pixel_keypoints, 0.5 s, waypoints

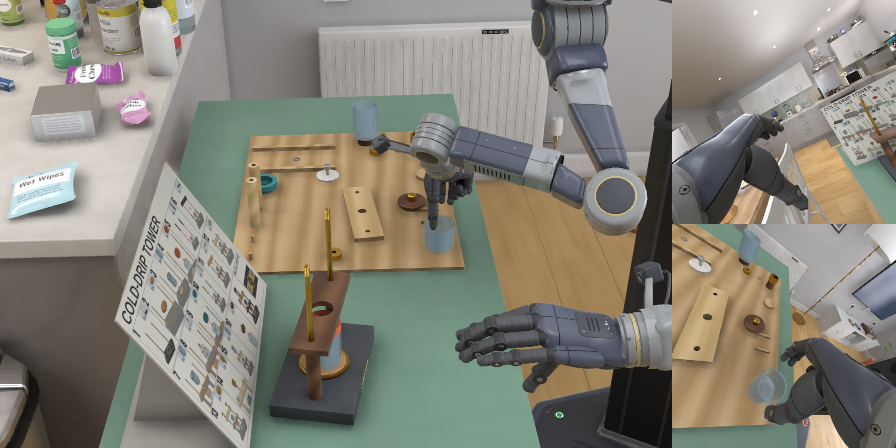R 193 -26 1719, 3 84 55, 35 -52 78, 72, tips 15 3 124, 23 90 125, 6 90 125, -10 40 66, -21 39 59. L 190 159 1076, -69 53 49, 72 53 45, 96, tips 15 12 123, 21 -106 124, 4 -106 125, -13 -107 122, -28 -104 102. Base. Camera 1013, -3 -84 -54

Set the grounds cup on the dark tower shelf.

R603424513595526511608486513t500499500i500500500m500500500r500500499l501500499 L746628500693736500629668500 B500500500
